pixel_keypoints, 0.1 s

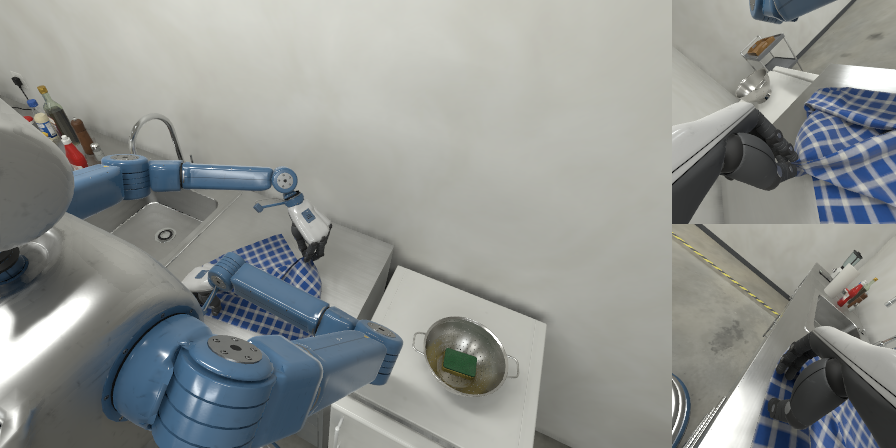R -417 266 1207, -4 69 73, -89 -35 28, 46, tips 21 33 176, 33 100 178, 9 100 178, -14 58 94, -30 56 85. L -92 106 1271, -3 70 71, -74 -50 46, 0, tips 22 -51 178, 36 -69 178, 12 -71 179, -14 -59 80, -31 -59 72. Camera 1149, 3 -69 -72

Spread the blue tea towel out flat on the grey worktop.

R362590500379629499361614501t501500501i500500500r500500499l500500500 L471509500470543500474548500t503461484i493515493m495516491r500498499l501500500
